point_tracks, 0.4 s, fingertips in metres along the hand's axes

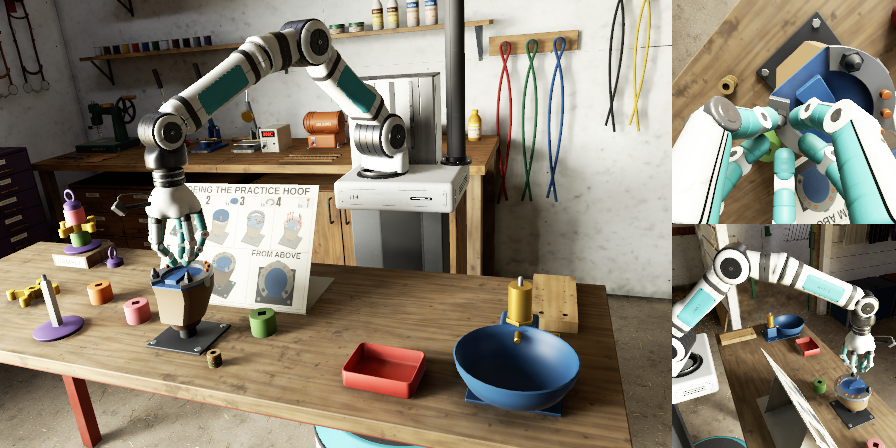R -314 66 1085, 5 95 29, 47 -28 83, 25, tips 0 -20 146, 19 -6 147, 12 16 146, -12 17 146, -19 -6 146. Base. Camera 596, -9 -94 -33
0: (171.3, 198.0, 1.050)
1: (171.8, 259.1, 1.066)
2: (187.5, 251.8, 1.104)
3 thumb: (0.000, -0.020, 0.146)
4 index: (0.019, -0.006, 0.147)
5 middle: (0.012, 0.016, 0.146)
6 ring: (-0.012, 0.017, 0.146)
7 little: (-0.019, -0.006, 0.146)
base: (0.000, 0.000, 0.000)

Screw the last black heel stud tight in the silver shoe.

0: (163.2, 161.8, 1.063)
1: (146.2, 222.8, 1.041)
2: (166.7, 219.9, 1.113)
3 thumb: (0.000, -0.036, 0.146)
4 index: (0.034, -0.011, 0.147)
5 middle: (0.021, 0.030, 0.146)
6 ring: (-0.022, 0.029, 0.146)
7 little: (-0.034, -0.011, 0.146)
